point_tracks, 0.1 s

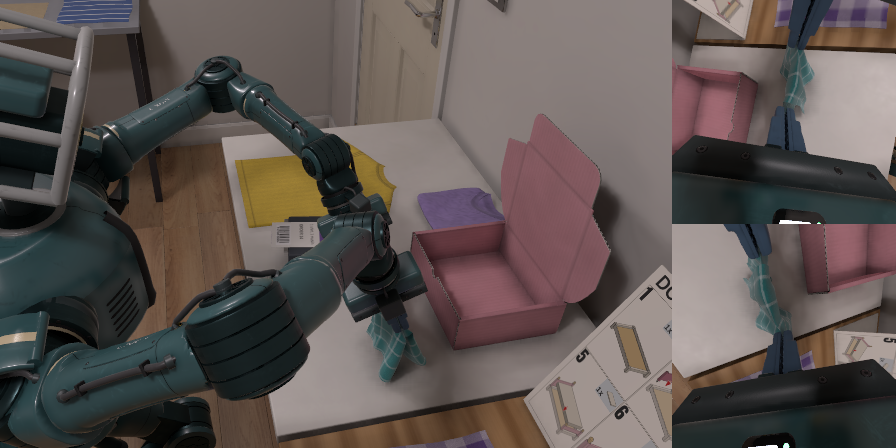R 95 148 949, 31 63 71, 91 -41 -3, 2. L 67 82 1030, 40 89 20, -92 40 4, 2. Base. Camera 830, 3 -79 -61
0: (377.2, 275.5, 0.863)
1: (391.2, 323.9, 0.949)
2: (404.5, 318.1, 0.948)
10: (347.1, 207.2, 1.006)
11: (369.9, 275.8, 1.030)
12: (382.2, 270.5, 1.030)
base: (0.000, 0.000, 0.000)

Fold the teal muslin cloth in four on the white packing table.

0: (375.6, 277.3, 0.864)
1: (390.9, 324.7, 0.950)
2: (403.1, 319.4, 0.949)
10: (346.4, 208.3, 1.007)
11: (369.7, 276.5, 1.031)
12: (381.0, 271.7, 1.031)
